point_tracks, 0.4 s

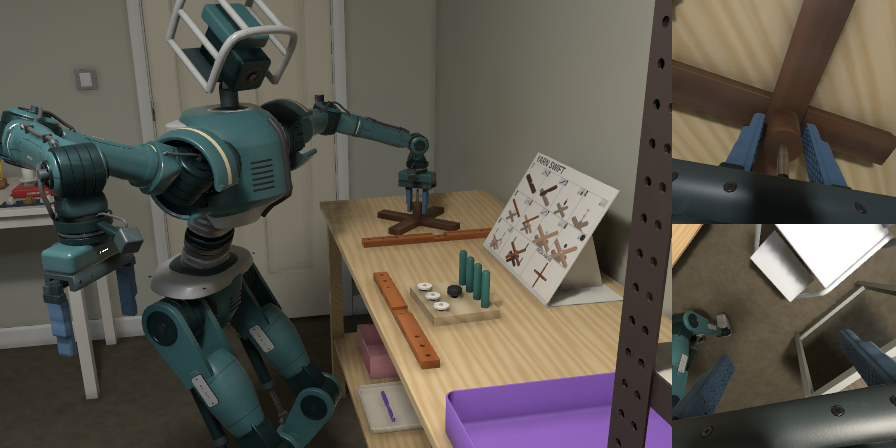R -309 133 877, 3 95 31, -36 30 -89, 110. L 258 -49 2123, 4 95 31, -86 -13 50, 40. Base. Camera 659, -3 -95 -31
0: (85.5, 237.7, 0.840)
1: (130.1, 304.3, 0.934)
2: (63.3, 347.2, 0.819)
10: (416.2, 170.8, 2.087)
11: (407.7, 206.6, 2.138)
12: (425.0, 208.8, 2.108)
base: (0.000, 0.000, 0.000)

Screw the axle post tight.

0: (85.5, 237.8, 0.840)
1: (130.0, 304.3, 0.934)
2: (63.3, 347.2, 0.819)
10: (416.7, 170.7, 2.088)
11: (408.4, 209.0, 2.113)
12: (424.8, 206.2, 2.136)
